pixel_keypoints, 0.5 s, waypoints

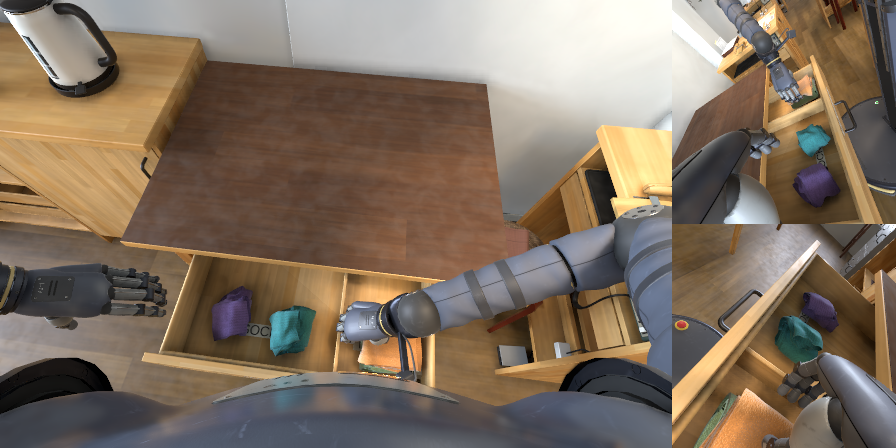R 64 247 707, 17 49 86, -98 -3 21, 45, tips 15 17 124, 21 77 125, 4 76 125, -12 77 122, -27 79 109. L -350 149 525, 0 47 88, -98 16 -8, 96, tips 15 22 118, 21 -115 119, 4 -115 120, -12 -116 116, -28 -113 96. Base. Head 0 62. Camera 1496, 0 -47 -88

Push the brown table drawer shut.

R510638414536663423505658428t500499500i500500500m500501500r500500500l500500500 L227606500t500500500i500501500m500499500r500500500l500500500
